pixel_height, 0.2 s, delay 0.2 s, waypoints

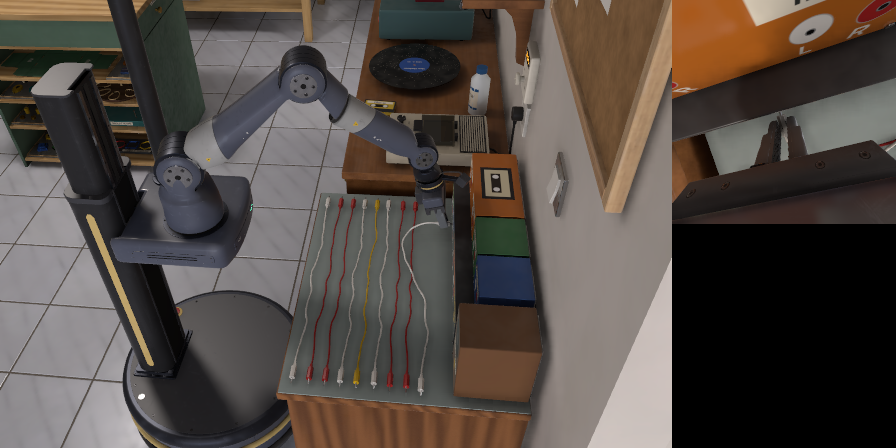R 221 1108 1197, 29 96 -4, -13 0 -99, 12. Base. Camera 1154, -3 68 73, 100 5 0

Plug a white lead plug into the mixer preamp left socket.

R446219049500499499489 B500500500
